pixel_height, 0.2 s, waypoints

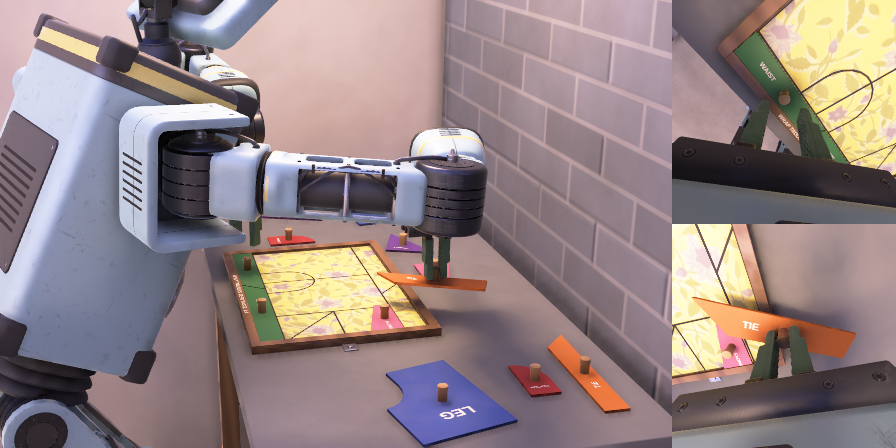R 167 618 1539, 1 100 1, 97 -1 23, 14. L -172 616 1710, 0 100 0, 80 0 -59, 34. Base. Camera 696, 0 33 95, 100 0 0

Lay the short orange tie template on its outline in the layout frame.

R430270078500540501486 L245236080 B500500500
